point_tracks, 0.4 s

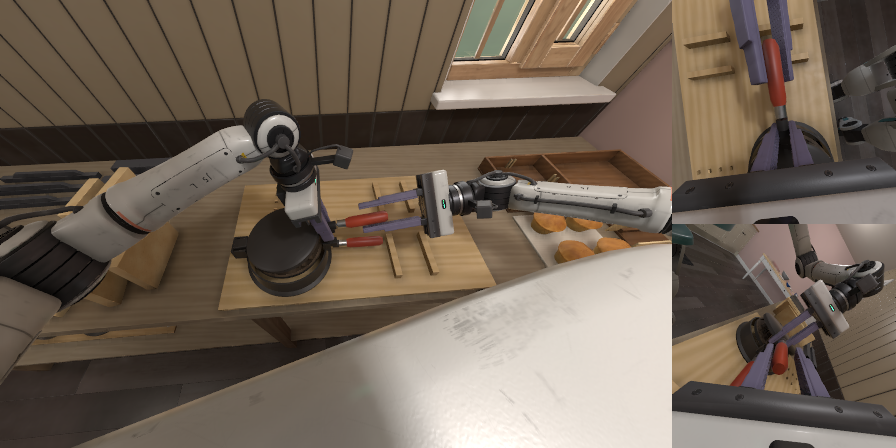R 65 -15 479, -97 19 13, -21 -96 -17, 40. L -20 15 506, 25 55 80, 8 81 -58, 18. Base. Head -19 54. Camera 534, 0 -59 -81
0: (422.7, 205.0, 0.463)
1: (367.8, 229.6, 0.484)
2: (362.6, 202.6, 0.474)
10: (307.4, 195.3, 0.410)
11: (326.6, 237.0, 0.495)
12: (325.7, 222.9, 0.517)
base: (0.000, 0.000, 0.000)
head: (-0.330, 0.943)

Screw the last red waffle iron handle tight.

0: (423.2, 208.2, 0.470)
1: (367.8, 226.9, 0.487)
2: (364.9, 209.4, 0.476)
10: (306.2, 194.3, 0.408)
11: (325.6, 232.8, 0.498)
12: (325.2, 225.4, 0.509)
